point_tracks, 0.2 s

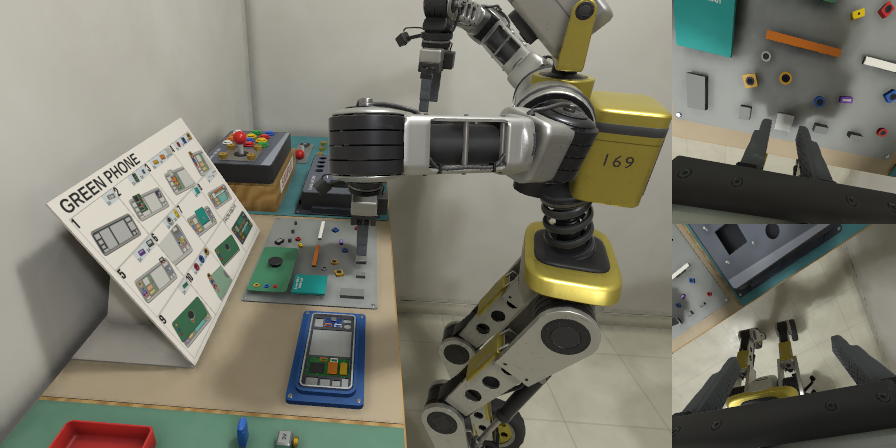R 223 -294 1034, -2 88 47, 37 -43 82, 110. L 53 42 887, -2 88 47, 8 -47 88, 31. Base. Camera 496, 2 -88 -47
0: (434.4, 46.5, 0.978)
1: (422.5, 106.0, 0.981)
2: (433.1, 95.2, 1.088)
10: (363.7, 189.8, 0.830)
11: (361.1, 237.2, 0.909)
12: (360.5, 250.0, 0.864)
base: (0.000, 0.000, 0.000)

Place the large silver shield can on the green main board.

0: (434.4, 46.5, 0.978)
1: (422.4, 106.0, 0.981)
2: (433.1, 95.2, 1.088)
10: (363.5, 193.6, 0.833)
11: (360.9, 240.5, 0.913)
12: (360.3, 253.4, 0.868)
